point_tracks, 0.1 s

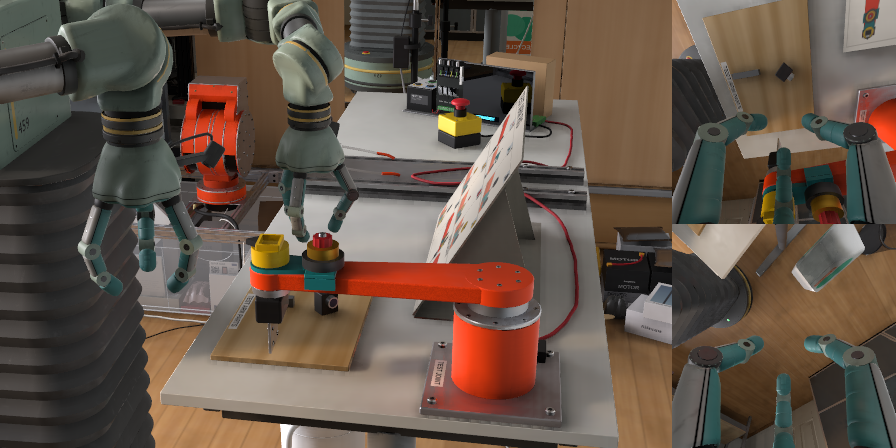R -202 52 1069, 1 93 38, 11 37 -92, 54, tips 0 -35 147, 30 17 146, -31 17 146. L -35 1 1448, 1 93 38, 98 -8 16, 45, tips 0 31 146, 26 -15 146, -27 -16 145. Base. Camera 723, -1 -93 -38
0: (135.4, 165.0, 1.023)
1: (146.6, 258.3, 1.103)
2: (142.4, 287.5, 1.035)
3: (0.000, -0.035, 0.147)
4: (0.030, 0.017, 0.146)
5: (-0.031, 0.017, 0.146)
10: (308.8, 144.1, 1.402)
11: (333.0, 222.3, 1.453)
12: (287.9, 225.8, 1.443)
13: (0.000, 0.031, 0.146)
14: (0.026, -0.015, 0.146)
15: (-0.027, -0.016, 0.145)
base: (0.000, 0.000, 0.000)

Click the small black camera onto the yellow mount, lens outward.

0: (135.3, 165.0, 1.023)
1: (146.6, 258.3, 1.103)
2: (142.4, 287.6, 1.035)
10: (319.0, 172.4, 1.450)
11: (344.2, 247.8, 1.498)
12: (296.2, 249.9, 1.493)
13: (0.000, 0.034, 0.146)
14: (0.029, -0.016, 0.146)
15: (-0.029, -0.017, 0.146)
